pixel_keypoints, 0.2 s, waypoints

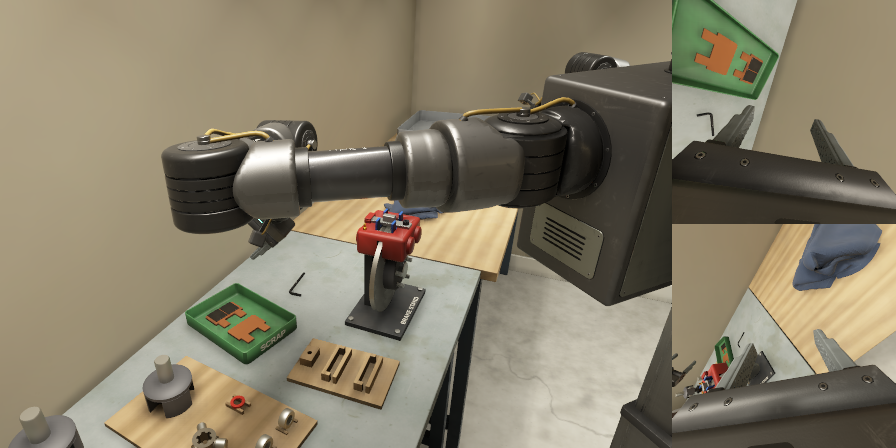R 393 -181 1207, -65 51 57, 73 18 66, 80. L -193 28 953, -59 46 66, -70 -70 -14, 79. Base. Camera 687, -3 -89 -46

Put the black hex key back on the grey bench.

done
